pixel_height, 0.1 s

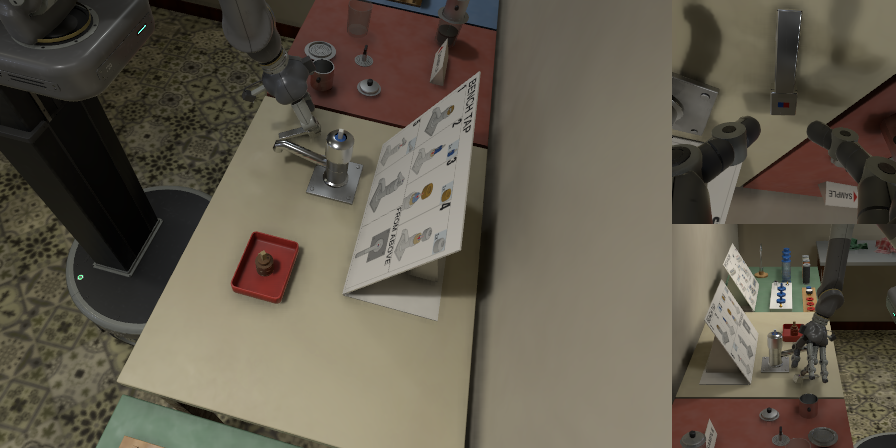R -1 718 767, 43 89 14, -23 -4 97, 43, tips 0 -34 176, 30 123 159, 0 32 178, -30 124 157. Camera 786, 7 84 54, 100 -8 0

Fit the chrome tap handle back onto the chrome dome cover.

R310116061500500500501t500500500i500502498m500501500r500501499
